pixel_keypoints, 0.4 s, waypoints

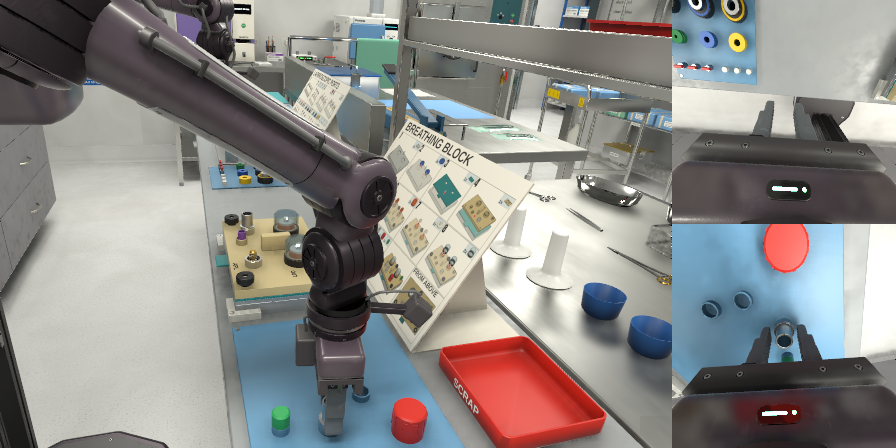R -5 220 586, -6 92 40, 11 40 -91, 36. L -287 -222 1209, -5 91 40, 28 40 -87, 27. Base. Camera 1321, 6 -91 -40

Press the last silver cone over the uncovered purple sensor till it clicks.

R500648500493764473495783529 L381289500 B500500500
